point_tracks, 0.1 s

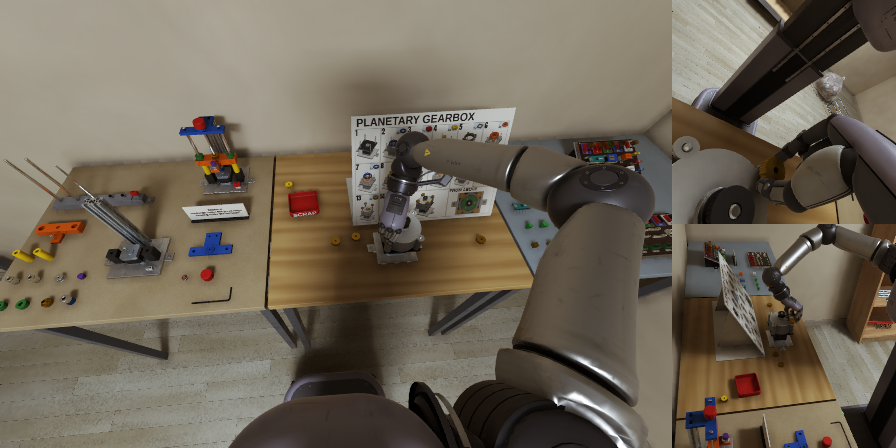R 131 28 629, 1 55 84, -36 78 -51, 10, tips 13 23 105, 12 56 105, 6 37 54, -8 34 49. Base. Camera 668, 0 -55 -83
0: (401.2, 203.8, 0.529)
1: (392.5, 229.7, 0.637)
2: (389.3, 240.2, 0.622)
3: (0.013, 0.023, 0.105)
4: (0.012, 0.056, 0.105)
5: (0.006, 0.037, 0.054)
6: (-0.008, 0.034, 0.049)
base: (0.000, 0.000, 0.000)

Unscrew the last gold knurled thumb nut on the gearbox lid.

0: (401.4, 203.3, 0.529)
1: (389.2, 231.4, 0.634)
2: (392.8, 238.3, 0.624)
3: (0.012, 0.032, 0.102)
4: (0.014, 0.045, 0.103)
5: (0.006, 0.037, 0.053)
6: (-0.008, 0.035, 0.048)
